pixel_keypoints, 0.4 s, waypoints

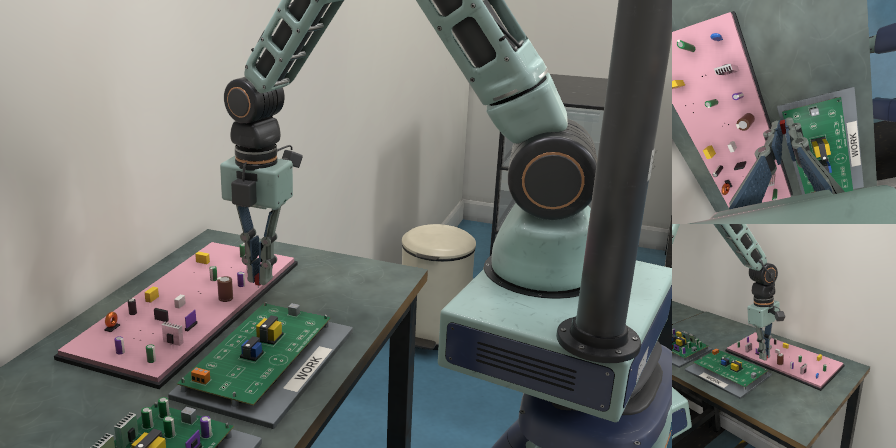R -122 73 1254, -1 92 40, 92 17 -36, 8. Base. Camera 630, 0 -92 -39

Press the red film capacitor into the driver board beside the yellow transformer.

R447505419443614421455618422
